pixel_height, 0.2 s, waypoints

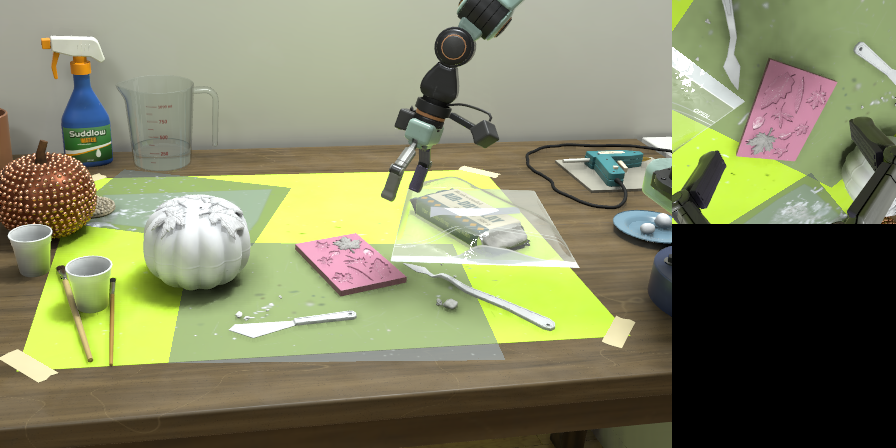R 101 410 987, -28 95 -12, -42 -23 -88, 92. Camera 524, 2 42 91, 100 -4 0

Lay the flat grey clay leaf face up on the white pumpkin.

R388207093477559502500
